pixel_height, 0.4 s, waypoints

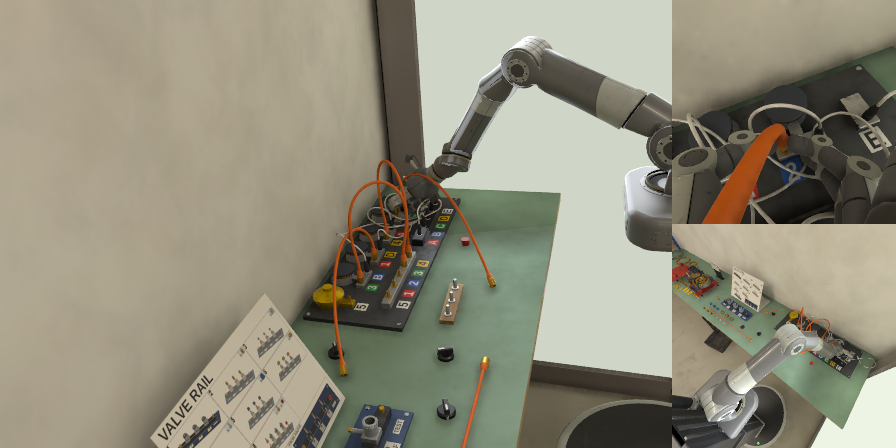R 84 944 1924, -63 67 40, 65 18 73, 9, tips 0 -19 159, 30 127 155, 0 13 162, -30 34 180. Base. Camera 1019, -6 46 89, 99 12 0

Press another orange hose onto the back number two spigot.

R398204075500500500491t500528479i500500500m500458463r500497497
